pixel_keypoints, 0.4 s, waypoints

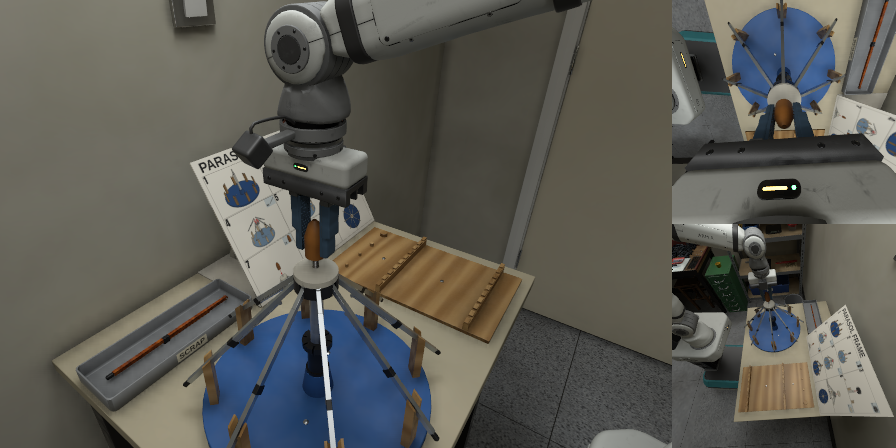R -25 22 509, -1 86 51, -85 -28 45, 25. Base. Camera 537, 1 -86 -50

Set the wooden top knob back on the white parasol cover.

R477395508489538513468526501 B500500500
